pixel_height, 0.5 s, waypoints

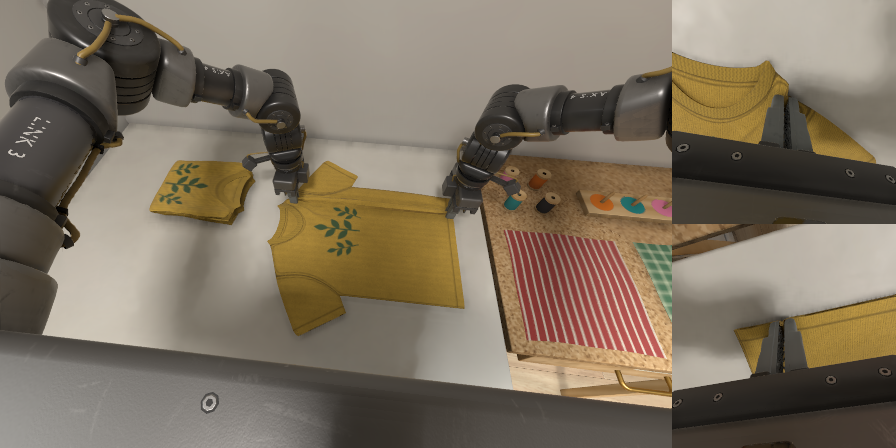R 288 594 421, 0 100 1, -13 1 -99, 4. L -109 594 470, 0 100 0, 13 0 99, 4. Base. Head 6 57. Camera 609, 0 84 54, 100 0 0

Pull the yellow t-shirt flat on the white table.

R453205035500500500502 L292191035500500501502 B500500500
